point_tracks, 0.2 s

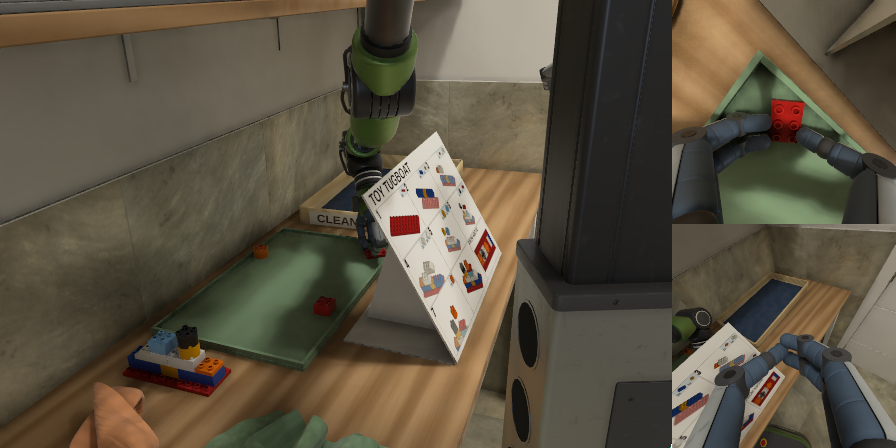R 400 -259 1049, -23 23 95, 96 -8 25, 0, tips 0 -4 145, 12 4 146, -12 5 146. L 80 62 1242, 5 93 38, 22 36 -91, 24, tips 0 21 129, 12 -20 130, -12 -20 131. Base. Camera 544, -4 -92 -38
0: (594.1, 49.0, 0.936)
1: (546.6, 82.9, 1.047)
2: (556.0, 82.7, 1.052)
3: (0.000, -0.004, 0.145)
4: (0.012, 0.004, 0.146)
5: (-0.012, 0.005, 0.146)
10: (370.3, 199.8, 1.197)
11: (374.4, 255.4, 1.222)
12: (368.7, 247.3, 1.262)
13: (0.000, 0.021, 0.129)
14: (0.012, -0.020, 0.130)
15: (-0.012, -0.020, 0.131)
base: (0.000, 0.000, 0.000)

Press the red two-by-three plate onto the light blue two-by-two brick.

3: (0.000, -0.003, 0.144)
5: (-0.012, 0.004, 0.146)
10: (370.3, 199.8, 1.197)
11: (373.8, 254.6, 1.226)
12: (369.2, 248.1, 1.258)
13: (0.000, 0.016, 0.129)
14: (0.012, -0.015, 0.130)
15: (-0.012, -0.015, 0.131)
